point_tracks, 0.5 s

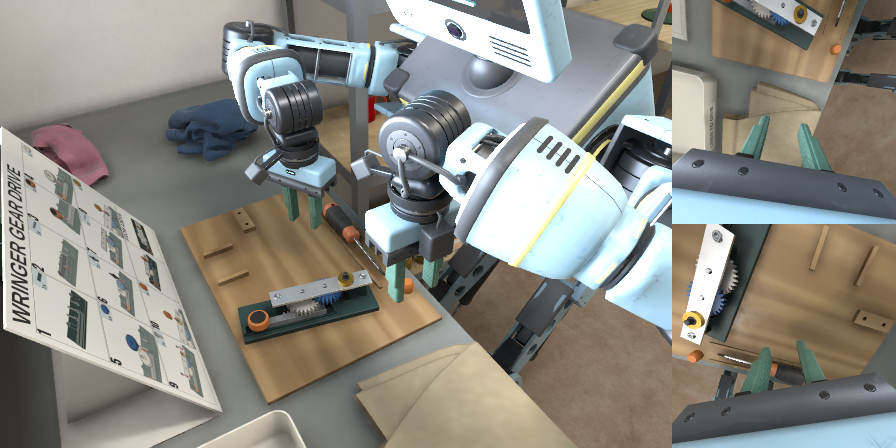R -55 -13 909, 4 77 63, -85 -31 43, 35. L 95 73 645, 4 77 64, 88 -33 34, 40. Base. Camera 1466, -4 -77 -64
0: (297.7, 156.8, 0.833)
1: (316.9, 220.6, 0.897)
2: (290.6, 211.1, 0.921)
10: (418.5, 204.9, 0.568)
11: (432.5, 273.1, 0.655)
12: (392.0, 291.3, 0.634)
base: (0.000, 0.000, 0.000)

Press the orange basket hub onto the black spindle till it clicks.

0: (363.0, 189.4, 0.805)
1: (377.9, 252.8, 0.870)
2: (349.2, 242.1, 0.893)
10: (456.8, 240.1, 0.483)
11: (467.4, 313.4, 0.569)
12: (421.8, 336.0, 0.548)
